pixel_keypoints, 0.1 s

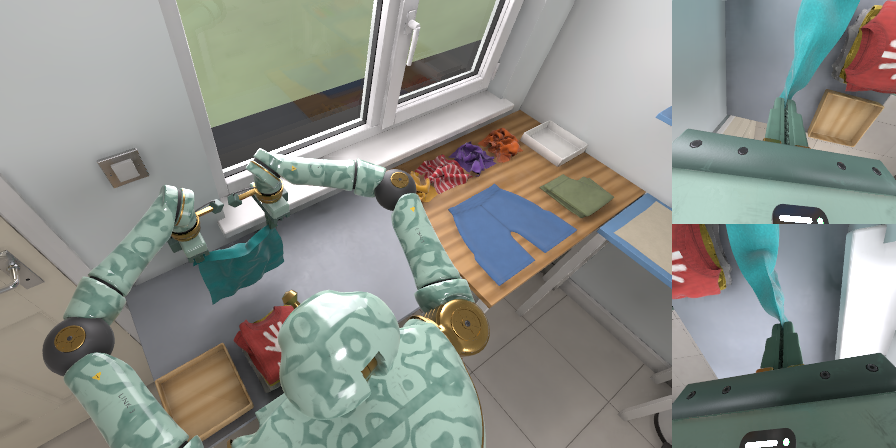R -173 -3 973, -10 58 81, -61 -68 41, 2. L -344 80 902, -8 56 82, 55 72 -43, 2. Base. Camera 1049, 5 -61 -79

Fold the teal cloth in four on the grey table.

R433444477436491482434485479 L347498473361545474357532478
